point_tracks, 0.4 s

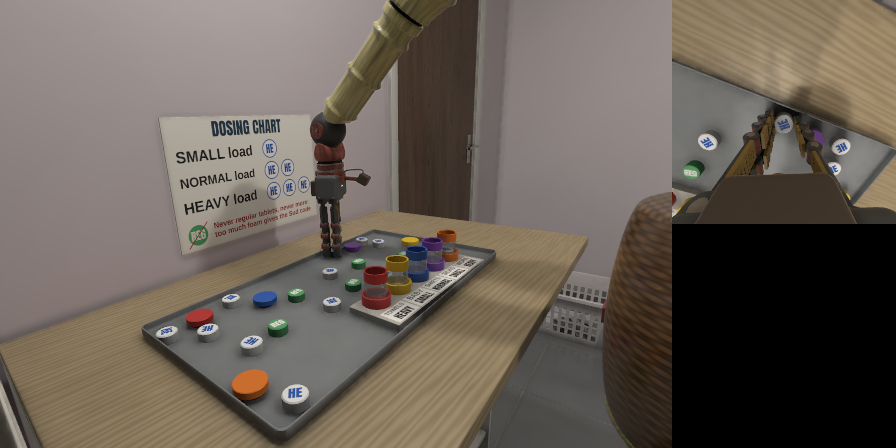R -3 54 899, 5 96 26, 28 -26 92, 31. Camera 316, -5 -96 -26
0: (331.0, 197.2, 0.867)
1: (330.7, 248.5, 0.875)
2: (336.6, 241.9, 0.922)

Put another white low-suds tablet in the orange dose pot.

0: (331.0, 197.2, 0.867)
1: (331.1, 248.2, 0.877)
2: (336.3, 242.3, 0.919)
